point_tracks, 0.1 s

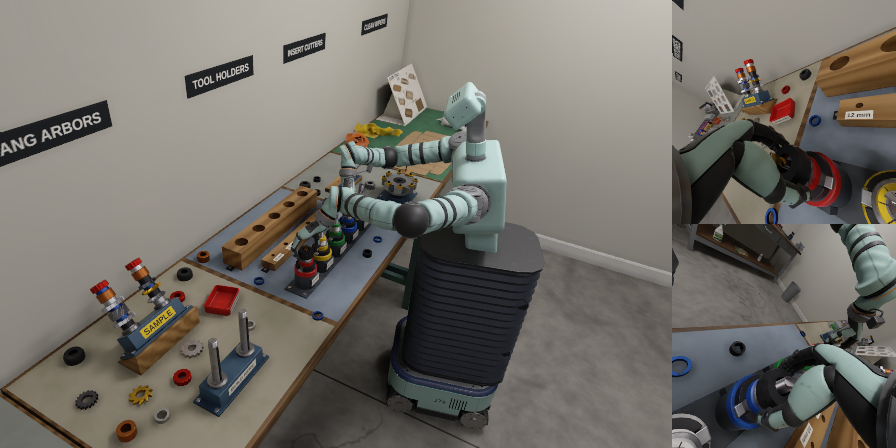R 45 -53 1681, -5 84 55, -9 54 -84, 53, tips 13 6 105, 21 72 106, 6 73 106. L -94 86 1454, -6 83 56, 89 -21 41, 53, tips 13 -6 105, 20 -72 105, 5 -72 105. Base. Camera 1002, 6 -84 -55
0: (349.7, 179.1, 1.615)
1: (348.1, 203.3, 1.712)
2: (346.7, 213.7, 1.650)
3: (0.013, 0.006, 0.105)
4: (0.021, 0.072, 0.106)
5: (0.006, 0.073, 0.106)
10: (306.1, 218.7, 1.387)
11: (315.7, 247.8, 1.469)
12: (294.4, 253.3, 1.439)
13: (0.013, -0.006, 0.105)
14: (0.020, -0.072, 0.105)
15: (0.005, -0.072, 0.105)
base: (0.000, 0.000, 0.000)

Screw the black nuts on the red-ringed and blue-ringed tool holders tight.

0: (349.6, 179.4, 1.615)
1: (343.8, 203.5, 1.710)
2: (350.9, 213.9, 1.652)
3: (0.013, 0.007, 0.105)
10: (306.1, 218.5, 1.388)
11: (312.8, 245.6, 1.478)
12: (297.2, 255.8, 1.429)
